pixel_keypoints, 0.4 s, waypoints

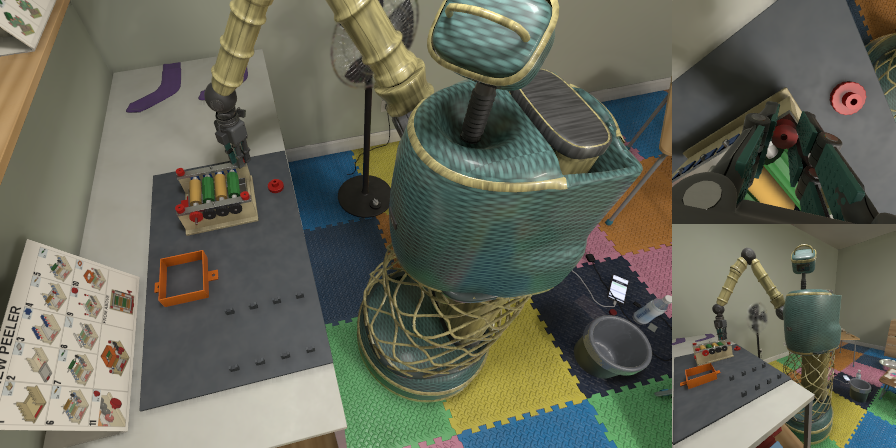R -312 -214 1266, 3 60 80, 81 45 -37, 22. Base. Camera 1012, -4 -59 -81

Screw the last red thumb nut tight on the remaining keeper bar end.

R395356499396398497412401502 B500500500
